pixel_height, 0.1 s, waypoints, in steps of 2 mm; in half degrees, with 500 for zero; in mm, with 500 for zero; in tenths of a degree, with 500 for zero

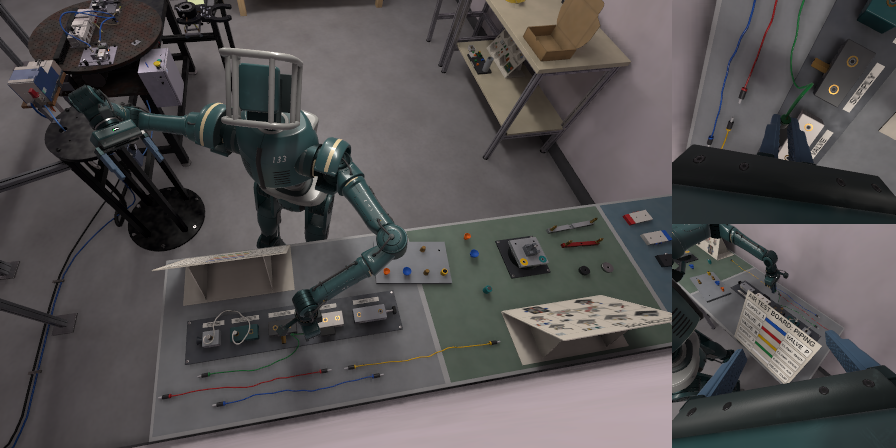R -532 738 587, 57 58 -59, -51 -32 -80, 110. L -62 1115 207, 1 98 -20, -38 18 91, 12. Base. Camera 2099, 2 88 48, 100 -3 0

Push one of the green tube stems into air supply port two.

R140165681 L303329496496495513488 B500500500
